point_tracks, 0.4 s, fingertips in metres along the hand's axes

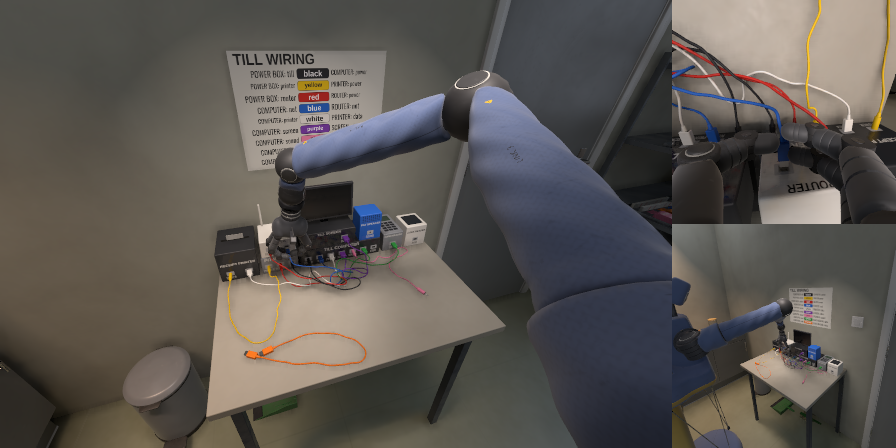R -166 109 937, -15 76 63, -97 1 -24, 5, tips 0 -17 159, 15 6 160, -15 16 160. Base. Head -17 32. Camera 1501, 0 -84 -54
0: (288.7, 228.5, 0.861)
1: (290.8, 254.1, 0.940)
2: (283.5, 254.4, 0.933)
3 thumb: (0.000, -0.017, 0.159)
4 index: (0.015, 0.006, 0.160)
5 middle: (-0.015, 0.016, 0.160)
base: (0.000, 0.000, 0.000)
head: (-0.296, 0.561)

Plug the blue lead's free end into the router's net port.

0: (288.1, 227.1, 0.869)
1: (289.6, 252.5, 0.948)
2: (283.8, 252.7, 0.943)
3 thumb: (0.000, -0.002, 0.150)
4 index: (0.015, -0.005, 0.154)
5 middle: (-0.015, 0.004, 0.154)
